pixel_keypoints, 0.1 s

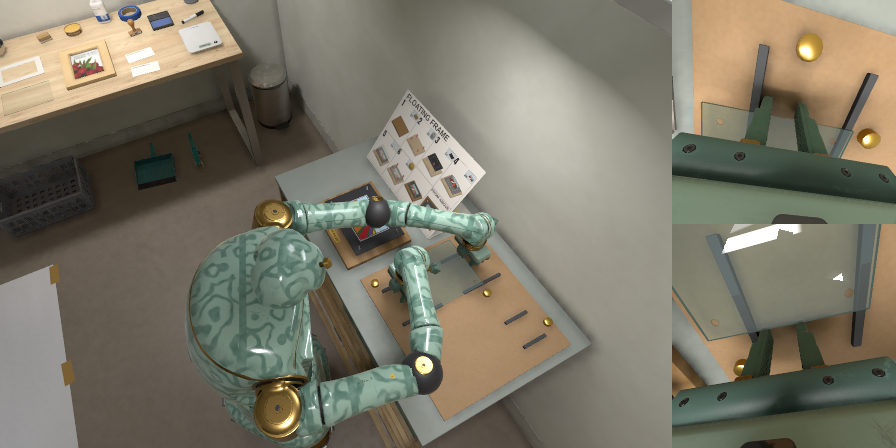R 196 214 1260, -2 55 84, 46 75 -48, 28. L 425 111 1322, 16 48 86, 46 73 -50, 28. Base. Camera 1201, -2 -54 -84

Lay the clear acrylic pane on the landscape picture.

R571574490561592490569607493 L636523488634556490627542487 B500500500
